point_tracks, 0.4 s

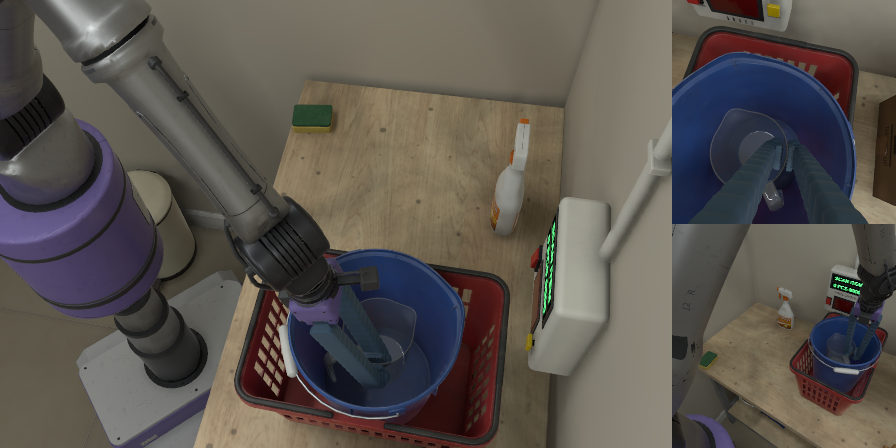R 63 234 1136, 31 51 80, -12 86 -50, 3. Camera 1318, -7 -51 -86
0: (352.2, 336.8, 1.040)
1: (373.8, 357.7, 1.142)
2: (372.5, 371.3, 1.130)

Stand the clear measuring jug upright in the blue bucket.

0: (353.5, 350.8, 1.090)
1: (374.0, 370.5, 1.191)
2: (373.0, 381.7, 1.181)
